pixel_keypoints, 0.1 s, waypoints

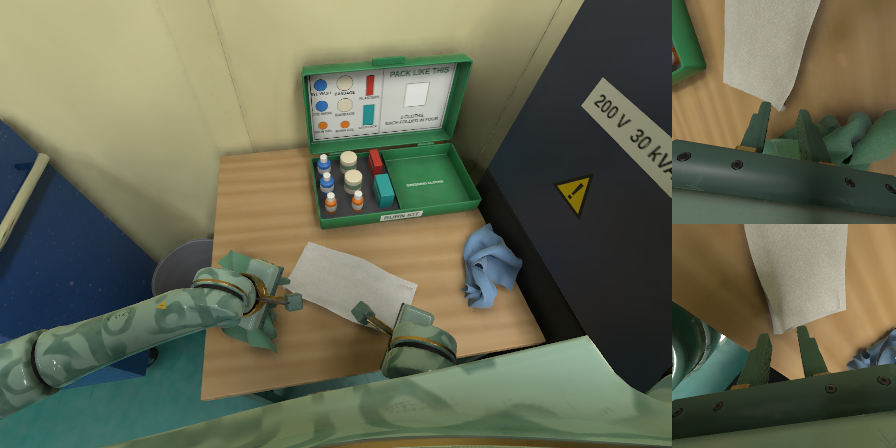R 117 206 575, 6 20 98, 37 -92 16, 30. L -114 136 625, 25 16 96, -33 94 -7, 31. Base. Head -11 56. Camera 660, 0 -56 -83

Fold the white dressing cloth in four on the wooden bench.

R571668503553678499566635503 L409599484436615485444579488 B500500500 E505499
